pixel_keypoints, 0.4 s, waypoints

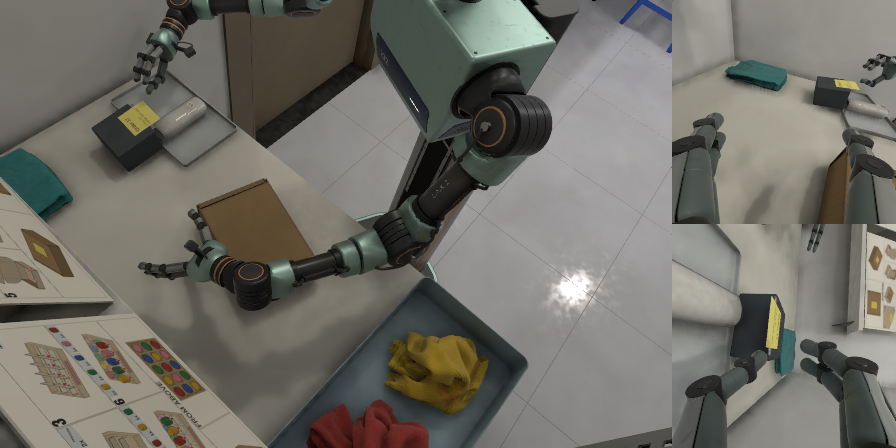R -480 -357 1246, -33 92 -22, 2 -23 -97, 36, tips 0 -27 145, 12 26 147, -12 26 147. L -347 37 1038, -81 -34 48, 53 -77 36, 126, tips 0 75 146, 12 -74 147, -12 -74 147. Base. Camera 1080, 12 -50 -86

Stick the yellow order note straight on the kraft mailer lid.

R326256474313327477304310469t500500501i500500500m500500500 L375557500358486500313566500t500501500i500500500m500500500 B504475466
